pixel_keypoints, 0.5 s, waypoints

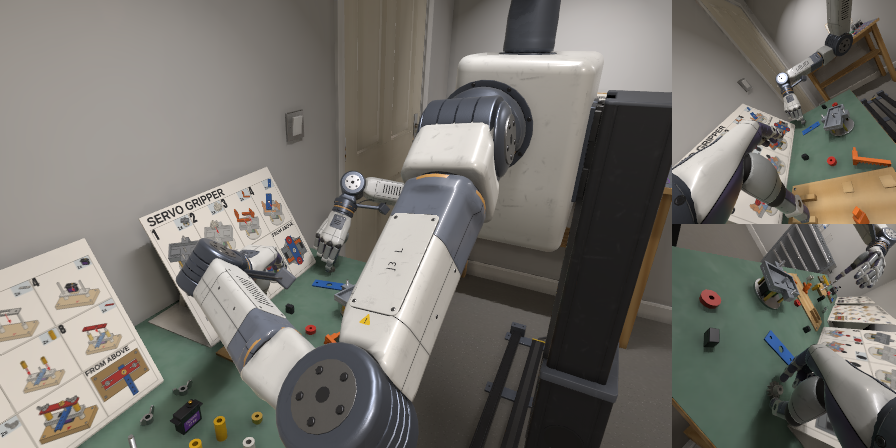R -15 108 1201, -24 86 45, -29 38 -88, 15, tips 15 26 125, 16 67 126, 6 44 75, -10 40 66, -21 39 59. L -121 124 820, 10 68 72, -20 73 -66, 96, tips 15 12 123, 21 -106 124, 4 -106 125, -13 -107 122, -28 -104 102. Base. Camera 596, -1 -92 -39

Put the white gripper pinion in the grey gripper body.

R504502500496555497493561504t500506500i500494500m500500500r500500500l500500500 L420536500 B500500500
